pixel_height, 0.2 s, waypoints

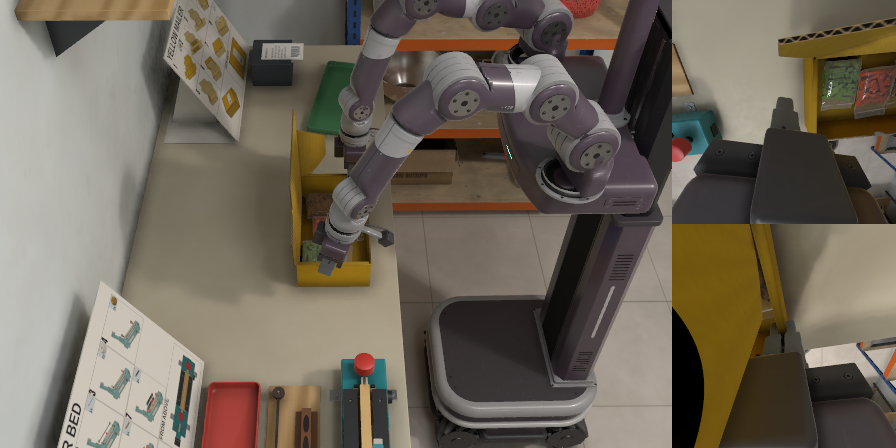R 41 1280 1341, -1 100 0, -1 0 100, 8. L -19 1216 1015, -24 97 7, 26 -1 97, 0. Base. Camera 1344, 0 73 68, 100 0 0

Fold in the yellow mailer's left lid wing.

R352180055499500500492 L309272140503516507501
